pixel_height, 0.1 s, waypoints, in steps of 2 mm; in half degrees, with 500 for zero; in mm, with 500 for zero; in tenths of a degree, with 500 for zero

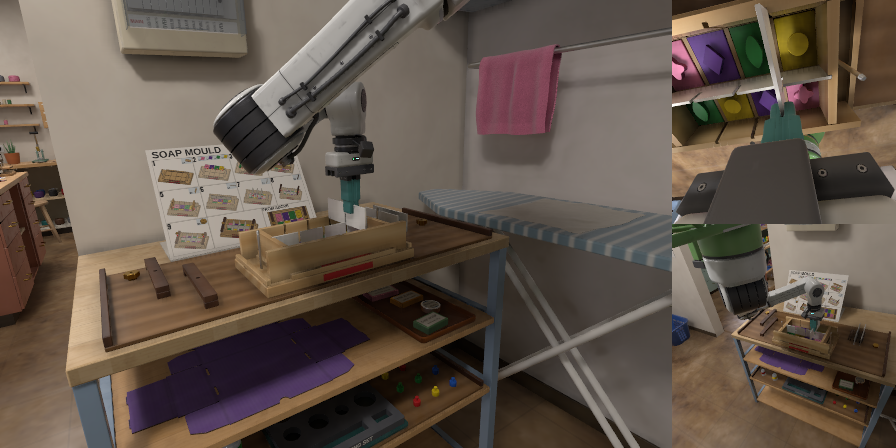R 24 191 843, 0 100 0, 85 0 52, 3. Base. Camera 1162, -1 26 97, 100 5 0

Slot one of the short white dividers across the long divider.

R350209482501500499497 B500500500
